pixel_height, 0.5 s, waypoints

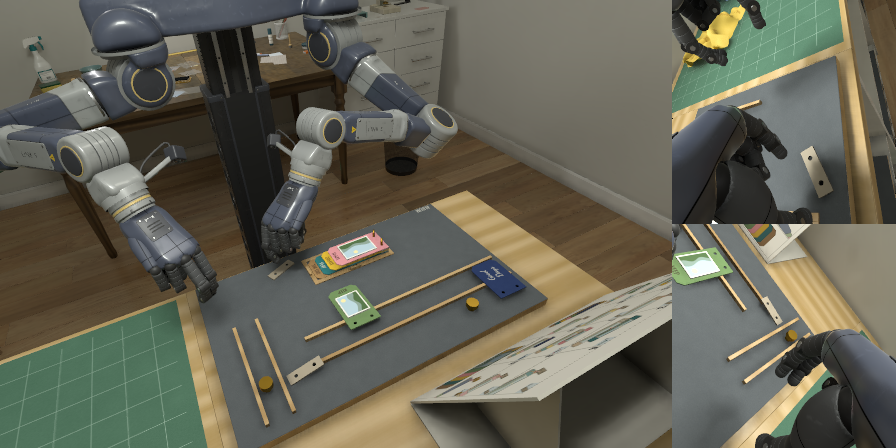R -260 447 440, 1 100 0, 77 -1 -63, 54, tips 15 12 124, 24 81 125, 6 82 125, -10 40 66, -21 39 59. L -126 498 572, 1 100 1, 62 -1 78, 33, tips 15 -14 124, 15 -80 125, 6 -43 75, -10 -40 66, -21 -39 60. Base. Camera 571, -4 61 79, 100 6 0

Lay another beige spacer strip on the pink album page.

R192282123500500500501t500500500i500499500m500500500r500500499l500500500 L276254061499502500501t500500500i500500500m500500500r500500500l500501500 B500500500
